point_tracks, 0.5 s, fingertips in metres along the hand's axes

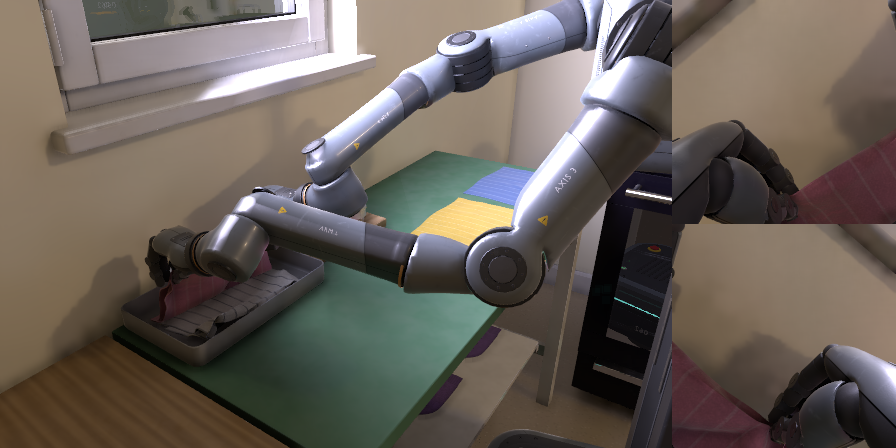R -153 18 1062, -40 67 63, -73 -65 22, 0, tips 16 44 123, 24 54 124, 6 55 125, -13 49 121. L -267 84 927, -36 64 68, 67 68 -29, 0, tips 16 -43 124, 24 -54 124, 6 -53 126, -13 -47 121. Base. Camera 1344, -3 -90 -43
0: (275.7, 187.9, 0.986)
1: (258.7, 235.6, 1.059)
2: (251.4, 228.8, 1.064)
3 thumb: (0.016, 0.044, 0.123)
4 index: (0.024, 0.054, 0.124)
5 middle: (0.006, 0.055, 0.125)
6 ring: (-0.013, 0.049, 0.121)
10: (187.9, 227.2, 0.846)
11: (178.4, 277.5, 0.924)
12: (171.3, 269.0, 0.930)
13 thumb: (0.016, -0.043, 0.124)
14 index: (0.024, -0.054, 0.124)
15 middle: (0.006, -0.053, 0.126)
16 ring: (-0.013, -0.047, 0.121)
base: (0.000, 0.000, 0.000)

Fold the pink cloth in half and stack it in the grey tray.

0: (284.1, 200.8, 0.984)
1: (270.2, 250.4, 1.055)
2: (262.4, 243.9, 1.060)
3 thumb: (0.023, 0.082, 0.100)
4 index: (0.022, 0.034, 0.113)
5 middle: (0.006, 0.040, 0.118)
10: (197.9, 242.1, 0.846)
11: (190.8, 294.6, 0.921)
12: (183.5, 286.6, 0.927)
13 thumb: (0.023, -0.082, 0.100)
14 index: (0.022, -0.033, 0.113)
15 middle: (0.006, -0.037, 0.117)
16 ring: (-0.013, -0.047, 0.120)
